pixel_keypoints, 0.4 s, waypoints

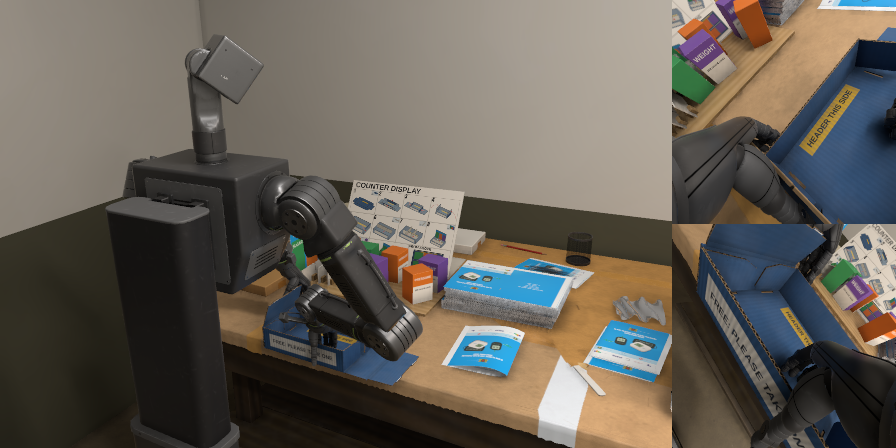R -45 339 1632, 1 98 22, 20 -21 96, 72, tips 13 -7 104, 18 77 106, 4 79 105, -10 77 102, -23 78 91. L -111 232 1782, -13 99 -9, -74 -15 -65, 81, tips 10 11 103, 17 -92 103, 3 -90 105, -11 -90 102, -23 -88 85. Base. Camera 1672, -3 -94 -33

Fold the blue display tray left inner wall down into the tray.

R482630502479706498488684503t500501500i499505499m500501500r500500500l500501500 L476565478455627490484626490t505499501i502504502m500500500r500500501l500500501 B500500500
